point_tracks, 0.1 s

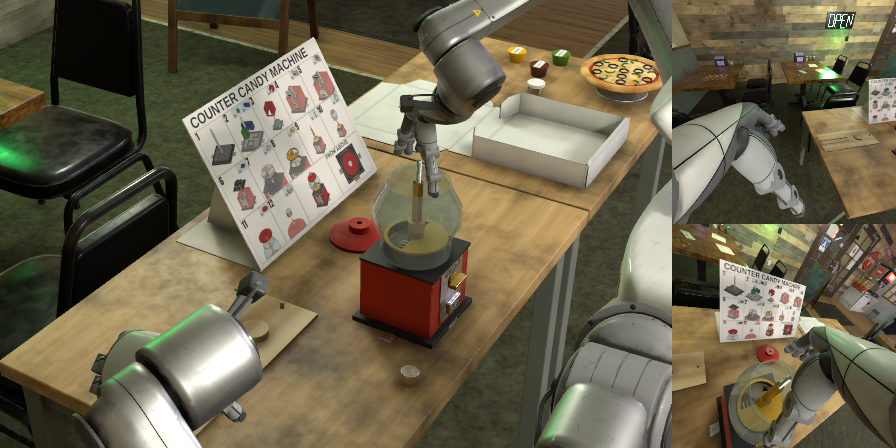R 122 -85 1645, -11 85 52, -23 -53 82, 104, tips 8 -16 130, 25 117 133, 7 118 132, -11 118 128. L -151 161 1050, 22 44 87, 91 22 -34, 104, tips 9 10 133, 25 -112 135, 6 -113 135, -11 -113 131. Base. Camera 1092, 0 -84 -54
0: (426.1, 97.2, 1.583)
1: (426.2, 188.0, 1.594)
2: (403.2, 149.0, 1.696)
3: (0.008, -0.016, 0.130)
4: (0.025, 0.117, 0.133)
5: (0.007, 0.118, 0.132)
6: (-0.011, 0.118, 0.128)
10: (134.1, 345.4, 0.945)
11: (236.7, 403.6, 1.028)
12: (128.1, 370.0, 1.071)
13: (0.009, 0.010, 0.133)
14: (0.025, -0.112, 0.135)
15: (0.006, -0.113, 0.135)
16: (-0.011, -0.113, 0.131)
base: (0.000, 0.000, 0.000)

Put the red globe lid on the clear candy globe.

0: (426.6, 79.1, 1.567)
1: (426.8, 171.0, 1.578)
2: (403.5, 132.7, 1.679)
4: (0.026, 0.120, 0.132)
5: (0.007, 0.119, 0.132)
6: (-0.012, 0.119, 0.128)
10: (134.2, 345.4, 0.945)
11: (236.8, 403.6, 1.028)
12: (128.1, 369.9, 1.070)
